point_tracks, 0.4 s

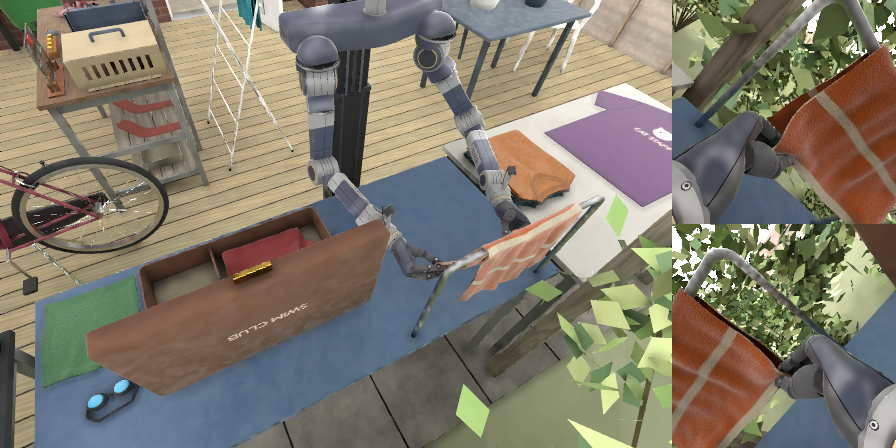R 282 115 970, 98 21 -5, -20 83 -52, 0, tips 15 42 125, 21 52 126, 4 50 125, -12 47 122, -28 49 110. L 500 45 1036, -54 69 -48, -84 -48 25, 0, tips 15 -38 125, 22 -49 125, 4 -46 125, -13 -47 122, -28 -49 109. Base. Camera 1806, 2 -61 -79
0: (395.5, 256.0, 0.975)
1: (439.4, 262.1, 0.975)
2: (439.0, 268.7, 0.965)
3: (0.015, 0.042, 0.125)
4: (0.021, 0.052, 0.126)
5: (0.004, 0.050, 0.125)
6: (-0.012, 0.047, 0.122)
7: (-0.028, 0.049, 0.110)
10: (520.0, 210.6, 1.094)
11: (504.7, 237.0, 1.038)
12: (511.4, 240.4, 1.033)
13: (0.015, -0.038, 0.125)
14: (0.022, -0.049, 0.125)
15: (0.004, -0.046, 0.125)
16: (-0.013, -0.047, 0.122)
17: (-0.028, -0.049, 0.109)
base: (0.000, 0.000, 0.000)

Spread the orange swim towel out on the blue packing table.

0: (394.6, 251.2, 0.979)
1: (437.5, 255.9, 0.987)
2: (437.3, 262.7, 0.978)
3: (0.021, 0.084, 0.098)
4: (0.018, 0.025, 0.112)
5: (0.005, 0.039, 0.119)
6: (-0.012, 0.048, 0.122)
10: (511.4, 197.3, 1.112)
11: (497.8, 225.1, 1.059)
12: (504.1, 228.3, 1.056)
13: (0.022, -0.081, 0.099)
14: (0.018, -0.024, 0.111)
15: (0.006, -0.035, 0.118)
